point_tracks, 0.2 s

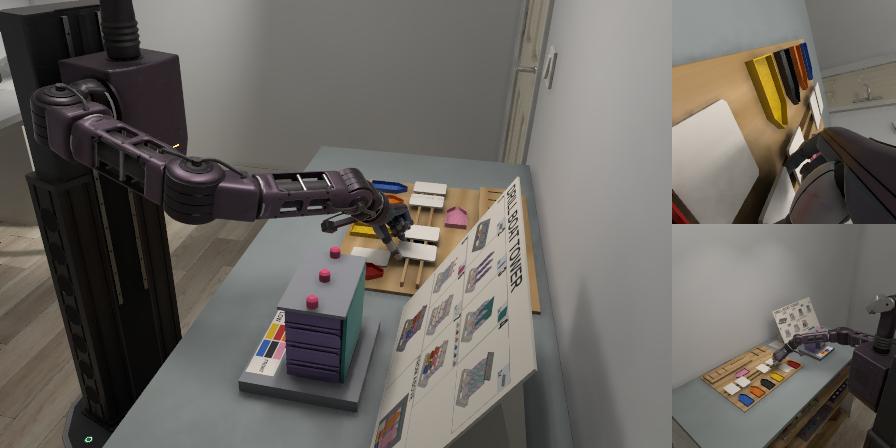R 127 45 1137, 51 81 31, 23 -47 85, 36, tips 13 5 105, 13 71 105, 5 37 54, -8 34 49, -18 33 44. Base. Camera 1419, 1 -88 -47
0: (369.9, 195.5, 1.100)
1: (397.9, 253.4, 1.113)
2: (401.8, 239.0, 1.160)
3: (0.013, 0.005, 0.105)
4: (0.013, 0.071, 0.105)
5: (0.005, 0.037, 0.054)
6: (-0.008, 0.034, 0.049)
7: (-0.018, 0.033, 0.044)
base: (0.000, 0.000, 0.000)

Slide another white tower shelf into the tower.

0: (365.1, 186.0, 1.084)
1: (395.0, 242.4, 1.104)
2: (397.8, 232.0, 1.138)
3: (0.013, 0.019, 0.104)
4: (0.014, 0.058, 0.104)
5: (0.005, 0.037, 0.053)
6: (-0.008, 0.035, 0.048)
7: (-0.018, 0.034, 0.044)
